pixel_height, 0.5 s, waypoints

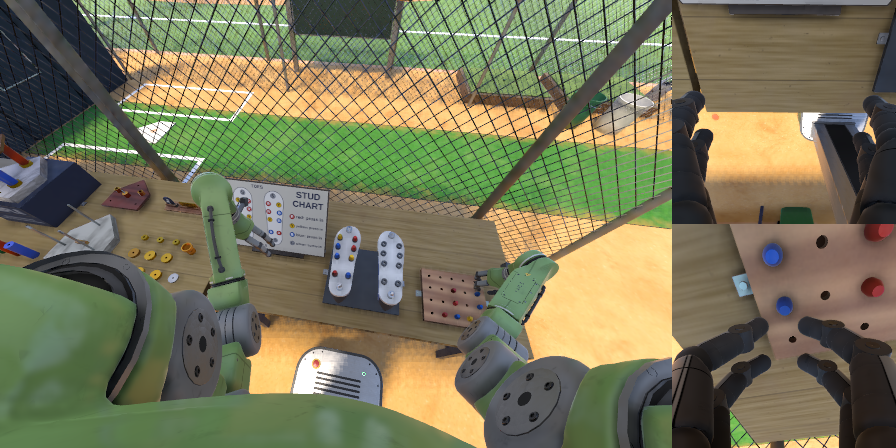R 564 833 286, 4 99 13, -94 -1 34, 24, tips 19 -20 147, 18 20 147, -18 20 146, -18 -20 147. L -282 627 348, 0 100 0, 98 0 -18, 126, tips 18 74 147, 18 -74 147, -18 -74 147, -18 74 147. Base. Camera 914, 0 83 57, 100 0 0

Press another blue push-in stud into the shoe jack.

R483286067501499499499i500500499m500500500r500500500 L247244286 B500500500
